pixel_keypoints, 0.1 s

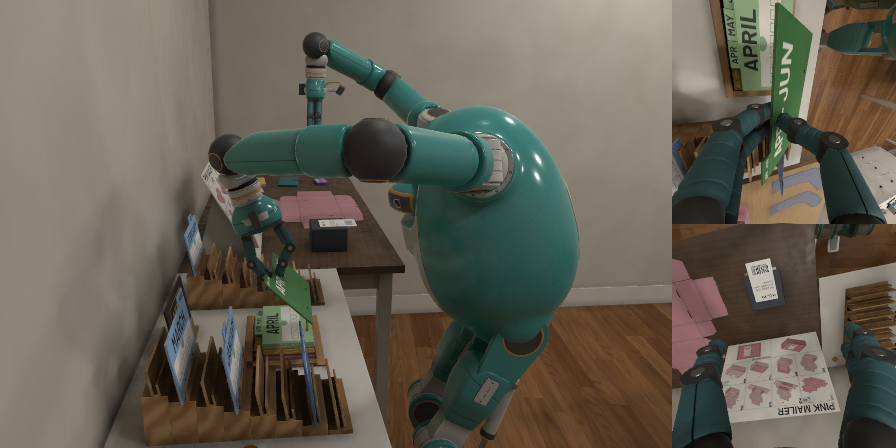R -59 -265 1650, -1 96 29, -2 29 -96, 126, tips 0 -75 146, 12 74 147, -12 74 147. L -106 88 1076, 34 89 30, 93 -36 1, 0, tips 0 -1 142, 12 -13 149, -12 -14 150. Base. Camera 576, 1 -96 -28

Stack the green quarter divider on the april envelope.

R479297500480356500477366500 L398489531436561529427569530t500491496i500520491m500514494 B500500500
